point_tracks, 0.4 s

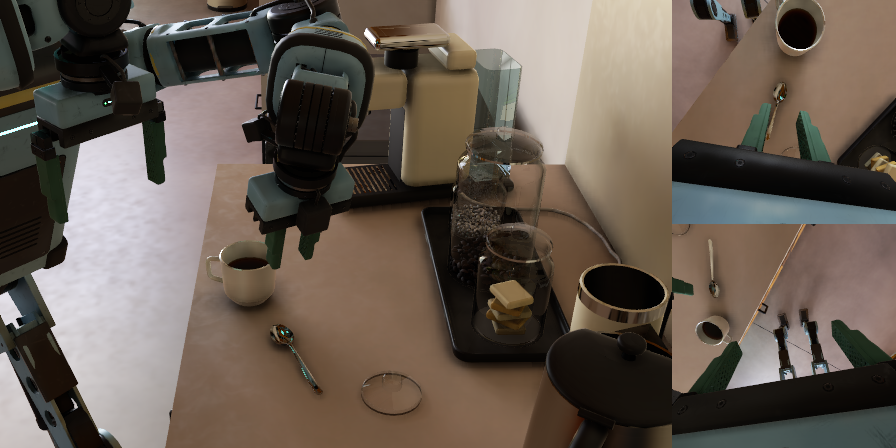R -239 -36 917, -2 86 51, -68 36 -64, 110. L -55 34 1044, -15 69 71, 87 -25 43, 32. Camera 707, 2 -86 -51
0: (94.1, 80.8, 0.856)
1: (158.0, 169.0, 0.958)
2: (53.0, 210.3, 0.876)
10: (301.7, 178.5, 0.959)
11: (308.6, 245.5, 1.055)
12: (269.5, 257.0, 1.033)

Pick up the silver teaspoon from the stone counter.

0: (94.1, 80.9, 0.856)
1: (158.1, 169.0, 0.959)
2: (53.0, 210.3, 0.876)
10: (328.2, 262.3, 0.935)
11: (326.9, 313.2, 1.039)
12: (287.3, 325.7, 1.017)
